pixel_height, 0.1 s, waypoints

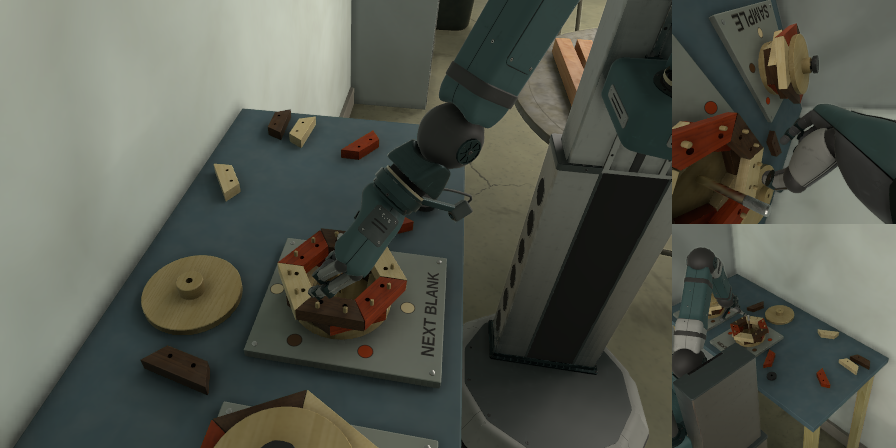R -18 494 460, -54 79 29, -41 6 -91, 30, tips 15 16 124, 16 78 126, 7 44 70. Base. Camera 631, -1 66 75, 100 1 0

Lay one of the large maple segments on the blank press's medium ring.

R290245148497513497501t500499500i500501500m500500504 B500500500
